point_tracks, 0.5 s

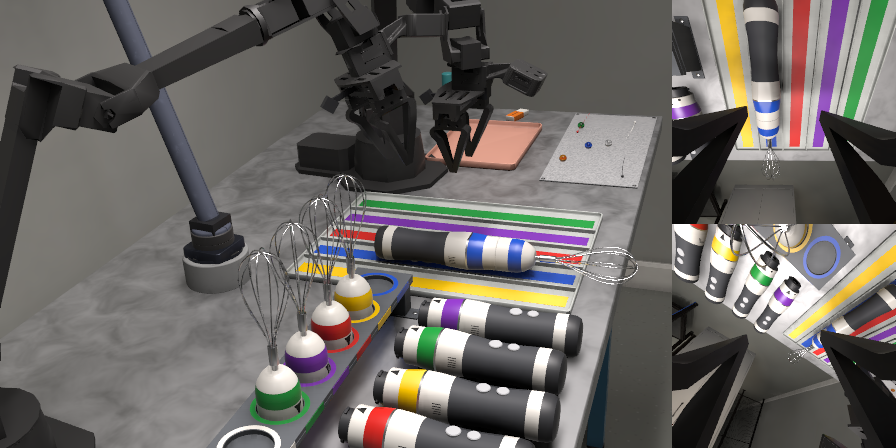R 74 -88 998, 42 86 28, -26 -18 95, 66. L 183 -97 1198, 8 91 41, 45 -40 80, 66. Camera 588, -8 -91 -41
0: (355.5, 58.0, 0.965)
1: (409.5, 153.4, 0.957)
2: (385.7, 146.7, 1.039)
10: (461.1, 73.8, 1.148)
11: (472.1, 145.9, 1.232)
12: (452.4, 166.0, 1.163)

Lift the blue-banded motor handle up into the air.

0: (337.2, 53.0, 0.967)
1: (411.2, 134.1, 0.966)
2: (371.5, 140.7, 1.041)
10: (443.2, 118.8, 1.145)
11: (455.0, 187.7, 1.229)
12: (435.3, 210.7, 1.160)
